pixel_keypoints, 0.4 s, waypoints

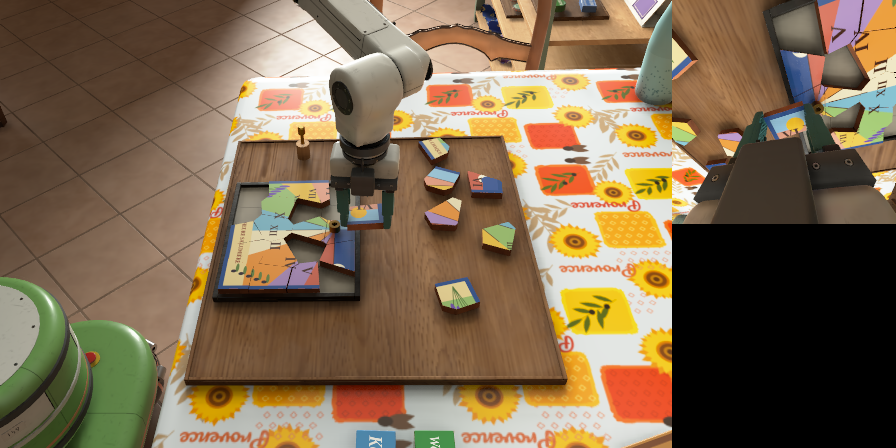R 46 -12 1031, 4 74 68, -99 -6 13, 54. Base. Camera 759, -4 -74 -68

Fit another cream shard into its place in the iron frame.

R519364537538446549503468519 B500500500
